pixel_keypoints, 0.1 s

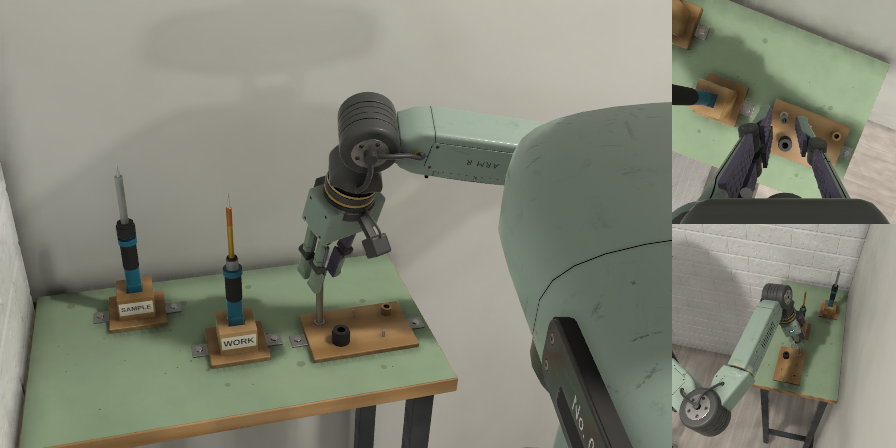R -17 60 1028, -22 66 72, 82 -28 50, 27. Base. Camera 692, 2 -85 -52

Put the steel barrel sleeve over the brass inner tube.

R502497520469592518498575518
